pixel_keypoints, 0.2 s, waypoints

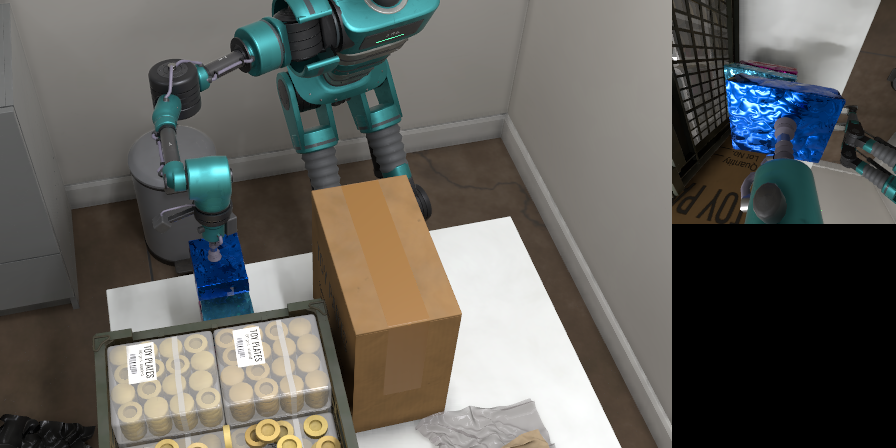R -221 62 1754, -6 77 63, -58 -54 61, 0. Camera 1558, 1 -66 -76

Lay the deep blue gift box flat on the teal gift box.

R385514489389596488383587488
